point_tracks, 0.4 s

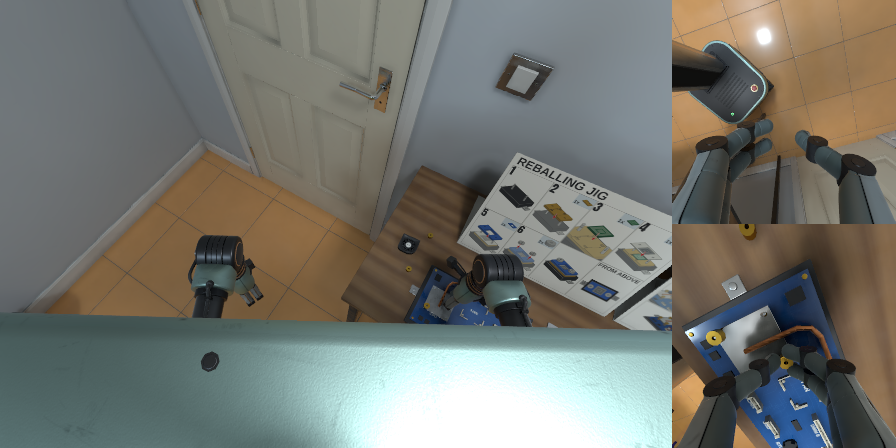R 313 195 820, 0 44 90, 81 -53 26, 3, tips 0 -12 145, 12 6 145, -12 10 147. L -224 164 798, -3 46 89, -62 -70 35, 24, tips 0 21 145, 12 -20 147, -12 -20 146. Base. Camera 872, 0 -44 -90
0: (472.5, 285.5, 0.712)
1: (451.2, 299.9, 0.817)
2: (457.4, 294.7, 0.823)
3: (0.000, -0.012, 0.145)
4: (0.012, 0.006, 0.145)
5: (-0.012, 0.010, 0.147)
10: (235.0, 272.1, 0.692)
11: (242.6, 280.9, 0.805)
12: (251.6, 294.1, 0.790)
13: (0.000, 0.021, 0.145)
14: (0.012, -0.020, 0.147)
15: (-0.012, -0.020, 0.146)
base: (0.000, 0.000, 0.000)

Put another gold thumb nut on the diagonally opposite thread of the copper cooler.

0: (472.5, 284.8, 0.713)
1: (450.5, 295.4, 0.822)
2: (458.1, 297.7, 0.820)
3: (0.000, -0.004, 0.142)
4: (0.012, 0.001, 0.143)
5: (-0.012, 0.003, 0.144)
10: (235.1, 272.2, 0.692)
11: (242.6, 280.8, 0.806)
12: (251.7, 294.2, 0.790)
15: (-0.012, -0.020, 0.147)
